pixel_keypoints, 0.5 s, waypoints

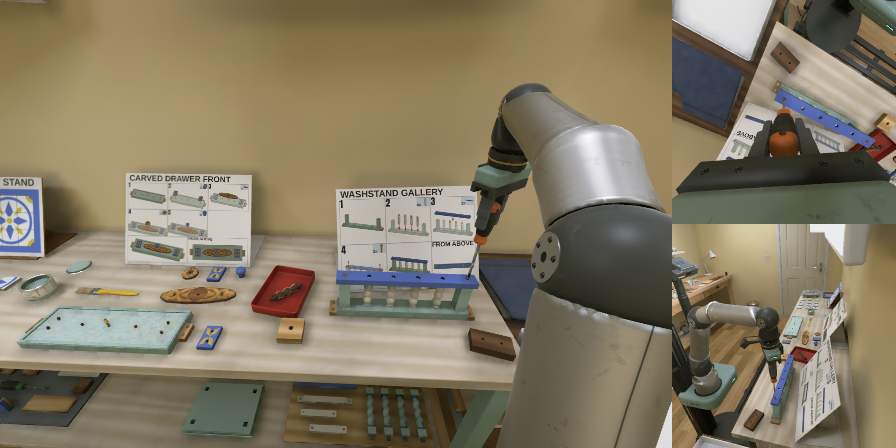R 323 -7 578, 0 86 52, -86 26 -43, 31. Camera 583, 0 -86 -52

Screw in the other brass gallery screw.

R667411497643485509655500486
